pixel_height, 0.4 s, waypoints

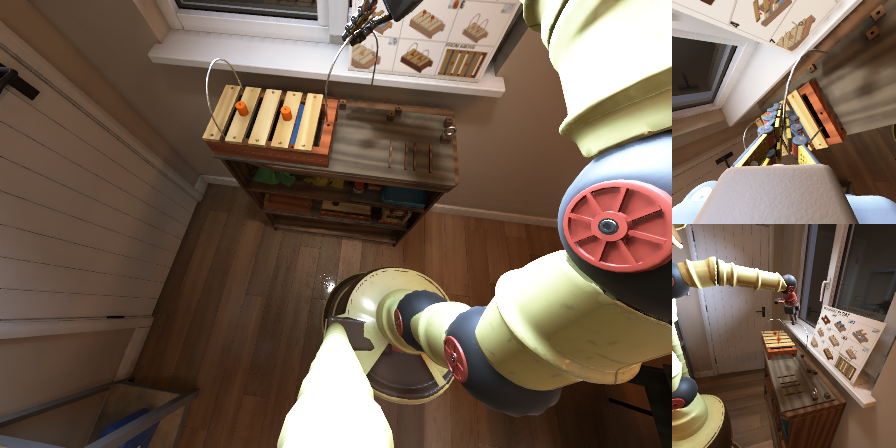R 43 316 578, -44 78 44, 58 62 -53, 3. Base. Camera 628, 0 93 36, 100 0 0

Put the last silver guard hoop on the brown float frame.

R299039309497445499497 B500500500
